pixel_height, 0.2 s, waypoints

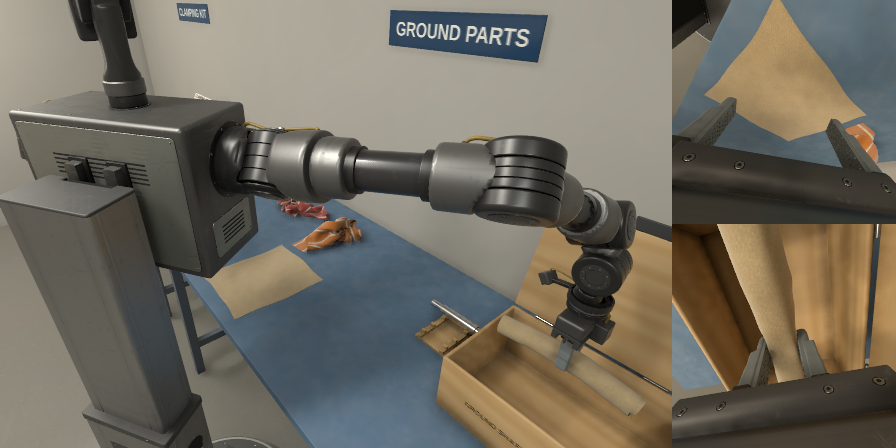R 428 606 546, 0 100 0, 79 0 61, 31. L -367 674 1089, 40 91 -14, 35 0 94, 110. Base. Camera 803, -1 49 87, 100 1 0

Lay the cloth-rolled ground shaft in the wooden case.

R569365180500500500490 L220239129500500500500 B500500500
